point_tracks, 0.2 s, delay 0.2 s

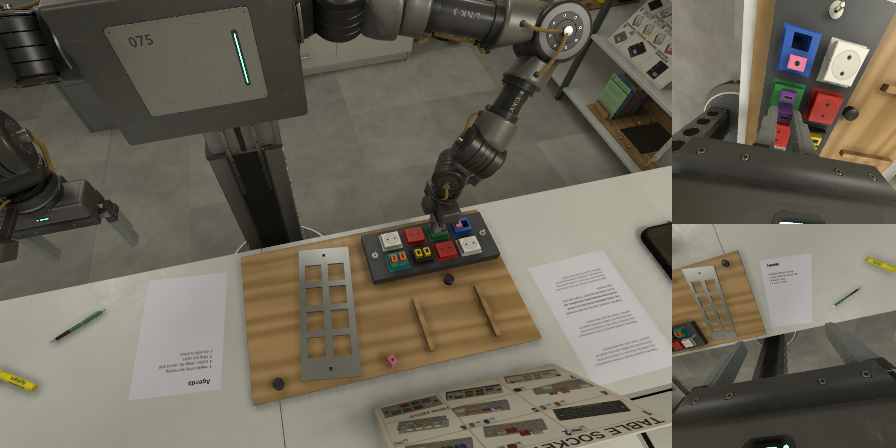R -379 33 604, 5 55 84, -98 20 -7, 110. L 257 0 1004, 5 55 84, 20 81 -54, 19. Base. Camera 935, -4 -55 -84
0: (38.6, 197.6, 0.503)
1: (133.8, 235.7, 0.609)
2: (48.1, 252.4, 0.599)
10: (442.9, 194.9, 0.903)
11: (436.9, 229.3, 0.993)
12: (431.8, 217.0, 1.014)
base: (0.000, 0.000, 0.000)

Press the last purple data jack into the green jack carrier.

0: (38.6, 197.9, 0.503)
1: (133.9, 236.0, 0.609)
2: (48.2, 252.6, 0.599)
10: (441.6, 199.7, 0.919)
11: (435.2, 231.6, 1.011)
12: (431.4, 222.5, 1.027)
